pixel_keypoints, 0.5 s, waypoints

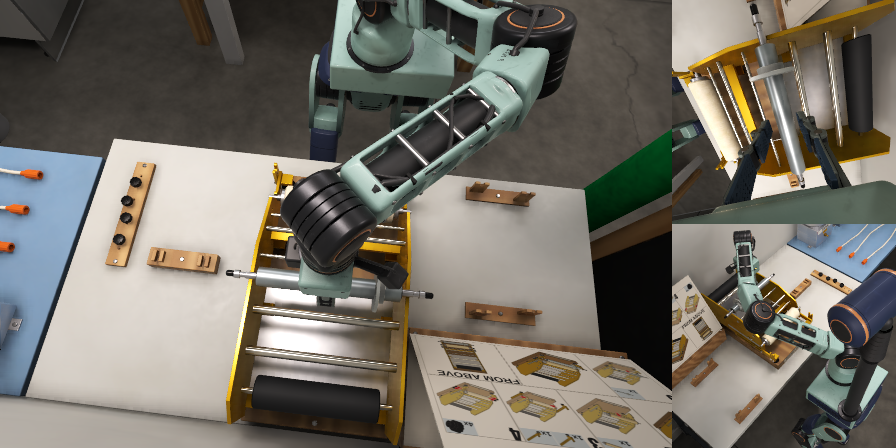R -11 87 623, -2 33 94, -10 94 -33, 45. Base. Camera 871, 1 -33 -94

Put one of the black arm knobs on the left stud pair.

R432494488440504490446563491 B500500500
